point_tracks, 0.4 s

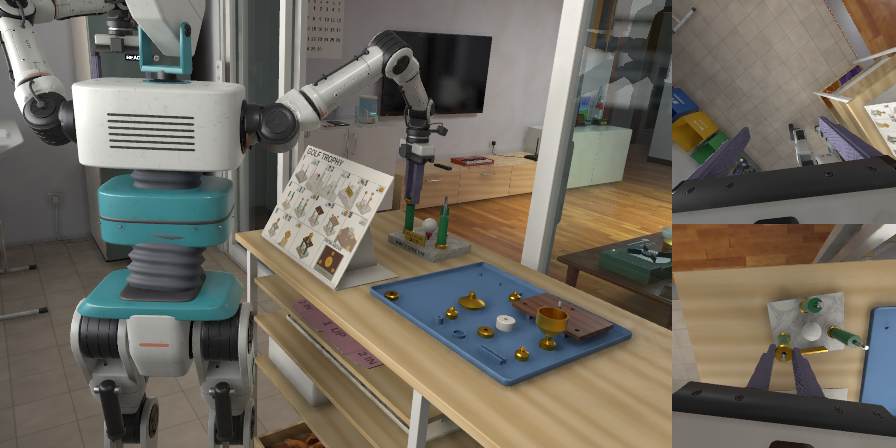R 221 -75 1627, -5 95 31, 34 31 -89, 31. L -604 -366 1598, -5 95 32, 100 3 5, 128. Base. Camera 567, 5 -95 -32
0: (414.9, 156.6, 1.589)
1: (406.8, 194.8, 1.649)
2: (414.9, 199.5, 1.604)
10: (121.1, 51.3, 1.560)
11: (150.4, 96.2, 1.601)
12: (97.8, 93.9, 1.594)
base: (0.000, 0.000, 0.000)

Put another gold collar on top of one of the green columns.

0: (414.7, 158.4, 1.591)
1: (405.7, 195.9, 1.657)
2: (415.8, 201.9, 1.600)
10: (121.0, 51.2, 1.560)
11: (150.4, 96.1, 1.601)
12: (97.8, 93.8, 1.594)
base: (0.000, 0.000, 0.001)
